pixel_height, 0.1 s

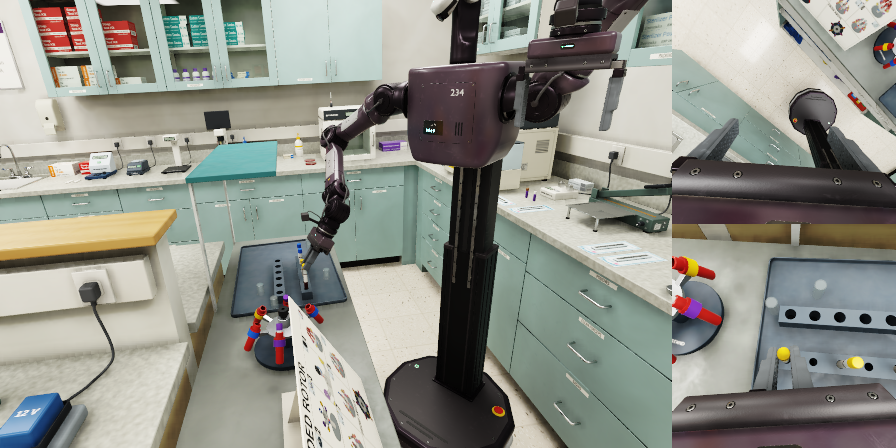R -128 560 1077, -54 82 -19, -33 0 94, 14. L 353 75 601, 0 100 0, -72 0 70, 110. Base. Camera 684, -2 36 93, 100 5 0

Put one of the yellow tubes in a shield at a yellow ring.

R305259151498502497493 L559120608500500500500 B500500500
